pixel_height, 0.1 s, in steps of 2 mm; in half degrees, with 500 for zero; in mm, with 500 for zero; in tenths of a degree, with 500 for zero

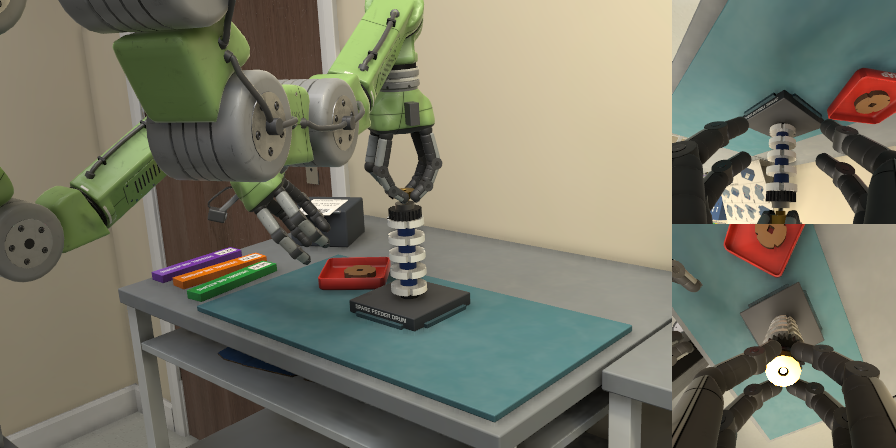R 79 281 1170, 0 100 0, 95 0 32, 8, tips 21 -9 145, 18 14 146, -18 9 145, -18 -10 144. L -61 344 1173, 62 79 0, 0 0 100, 65, tips 18 40 146, 18 -40 147, -18 -40 147, -18 40 147. Base. Camera 1353, -2 27 96, 100 7 0

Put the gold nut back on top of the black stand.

R402191536500492500520t497486501i500507501m500514502r500487503 L311238505500500500501t500500500i500500500m500500500r500500500 B500500500
